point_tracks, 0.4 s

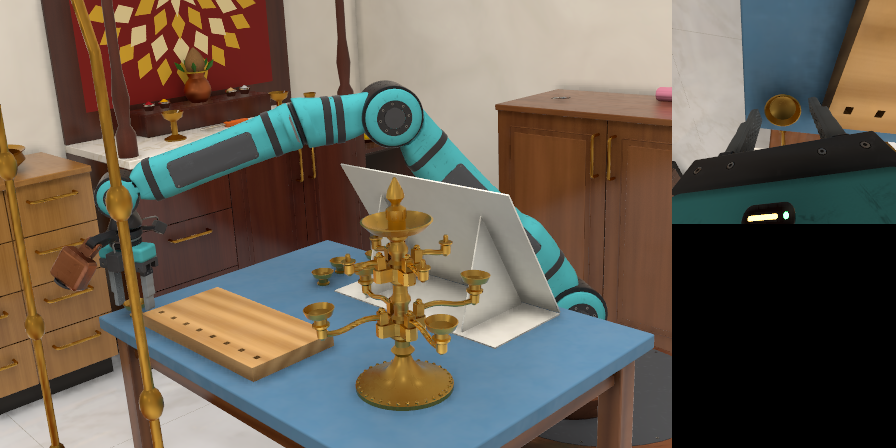R -405 154 1687, 7 95 29, 88 7 -46, 66. Base. Camera 642, -7 -95 -29
0: (125.1, 243.2, 1.652)
1: (117.2, 297.3, 1.707)
2: (150.4, 302.3, 1.667)
base: (0.000, 0.000, 0.000)

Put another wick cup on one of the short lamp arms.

0: (125.0, 243.2, 1.652)
1: (122.8, 298.1, 1.700)
2: (144.6, 301.4, 1.674)
